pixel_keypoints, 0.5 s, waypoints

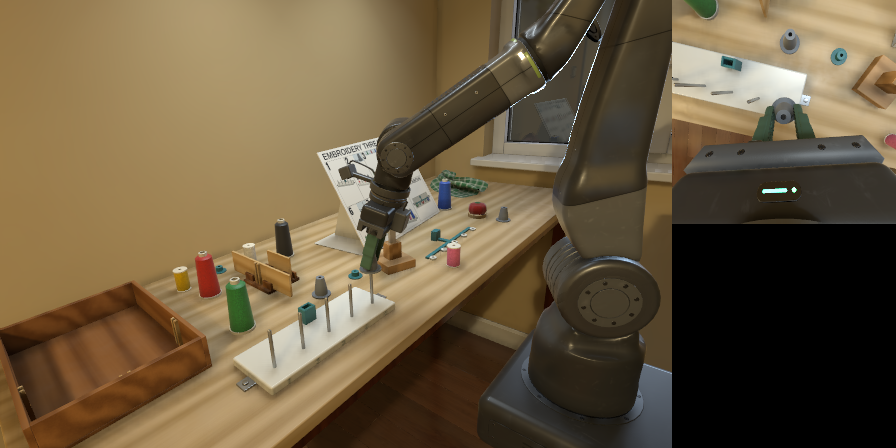R 65 64 732, -19 88 44, 44 -32 84, 27. Base. Camera 419, -7 -94 -33

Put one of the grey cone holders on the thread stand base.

R549483511532570526536563496 B500500500
